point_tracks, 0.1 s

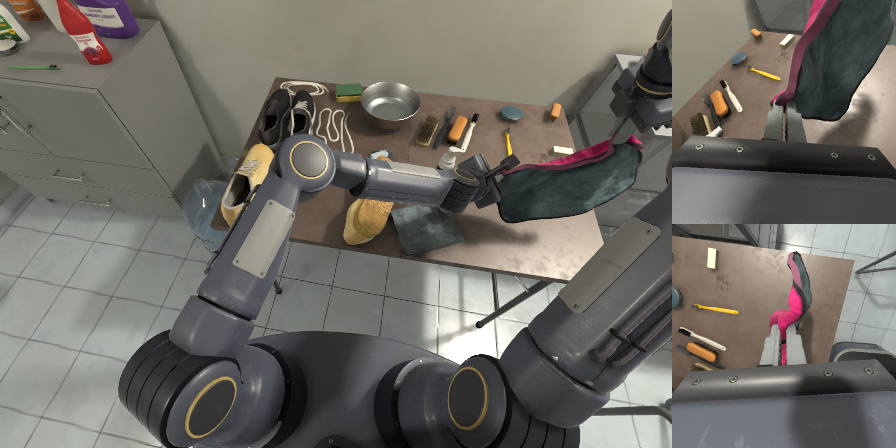R 556 -175 621, 27 42 86, 6 89 -45, 6. L 390 -118 772, 70 -24 68, 40 91 -9, 3. Camera 1492, 0 -52 -85
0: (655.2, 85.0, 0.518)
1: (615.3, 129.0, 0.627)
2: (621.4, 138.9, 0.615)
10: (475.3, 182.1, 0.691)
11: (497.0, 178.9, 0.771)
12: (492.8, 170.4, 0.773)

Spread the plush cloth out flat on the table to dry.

0: (655.3, 92.4, 0.534)
1: (616.0, 132.1, 0.645)
2: (624.0, 141.3, 0.633)
10: (476.4, 176.5, 0.693)
11: (498.2, 174.7, 0.773)
12: (494.5, 165.5, 0.774)
